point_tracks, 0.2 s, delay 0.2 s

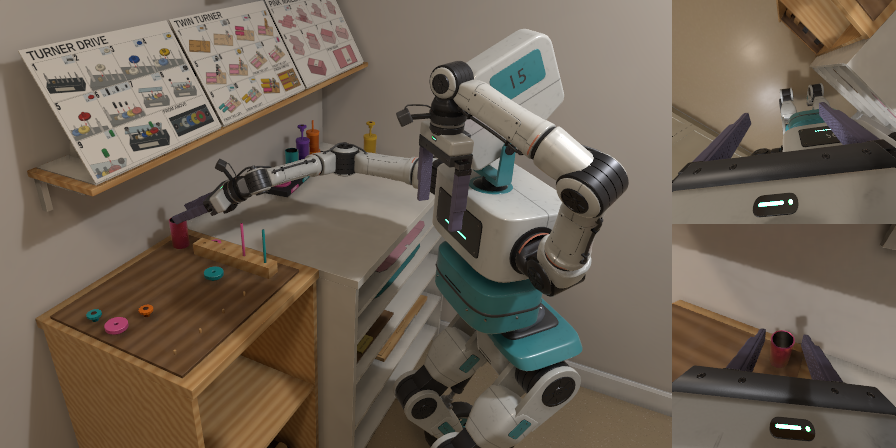R -432 -32 1634, -87 32 39, 21 -47 86, 68. L 206 -30 1152, 0 88 48, -31 -46 83, 128. Base. Camera 876, 0 -88 -48
0: (216.1, 197.7, 1.587)
1: (176.1, 218.9, 1.596)
2: (189.6, 205.0, 1.671)
10: (443.2, 151.8, 1.095)
11: (421.5, 192.5, 1.214)
12: (455.4, 224.8, 1.091)
base: (0.000, 0.000, 0.000)

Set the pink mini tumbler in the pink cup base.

0: (211.4, 207.4, 1.607)
1: (171.8, 228.4, 1.616)
2: (185.4, 214.2, 1.691)
10: (443.2, 151.8, 1.095)
11: (421.5, 192.6, 1.214)
12: (455.3, 224.9, 1.091)
